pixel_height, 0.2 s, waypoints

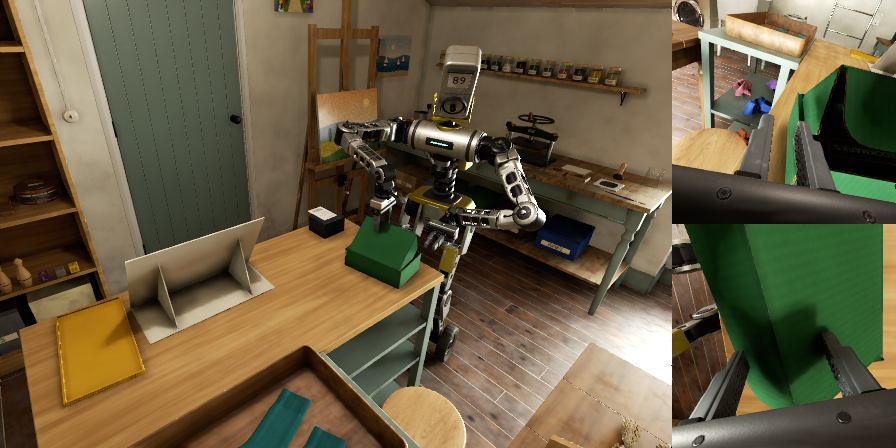R 198 683 1252, 4 100 5, -60 7 -80, 68. L 375 725 1177, -59 20 -78, -80 0 60, 20. Base. Camera 845, 2 48 88, 100 -4 0

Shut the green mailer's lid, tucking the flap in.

R381226152486501510492 L430244135511506477500 B500500500
